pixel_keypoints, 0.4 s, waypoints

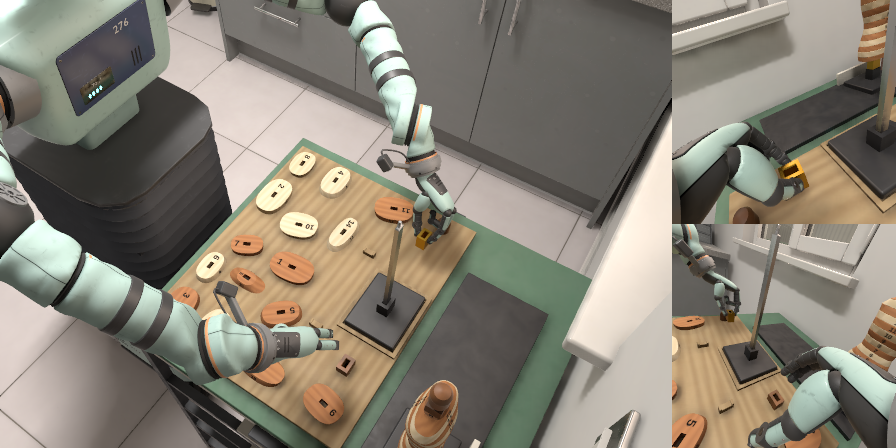R -51 173 915, 3 15 99, 100 4 -4, 68, tips 13 -1 105, 18 79 106, 4 80 105. L 163 20 1088, -24 82 51, -83 -45 32, 5, tips 13 -26 104, 14 -51 106, 5 -36 56. Base. Camera 983, -1 -57 -82

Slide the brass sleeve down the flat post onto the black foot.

R458671500438664500492668500t500499500i500501500m500499500 L607392408578482413588491414t502484495i502516494m500500498 B500500500
